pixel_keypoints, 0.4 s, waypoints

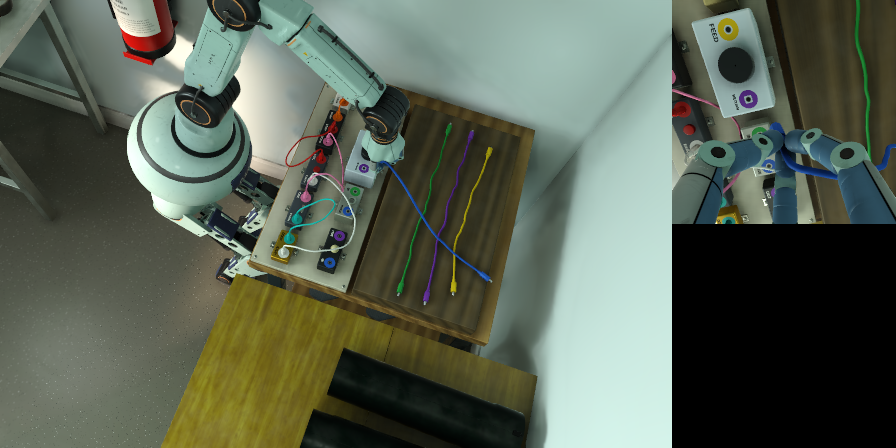R 109 -149 1447, 4 31 95, 48 83 -29, 3, tips 0 -10 147, 8 5 147, -8 6 147. Base. Camera 2196, 8 -42 -90

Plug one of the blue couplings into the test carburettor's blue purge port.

R524413499516448494521455496t500504496i499499499m504490495 B500500500
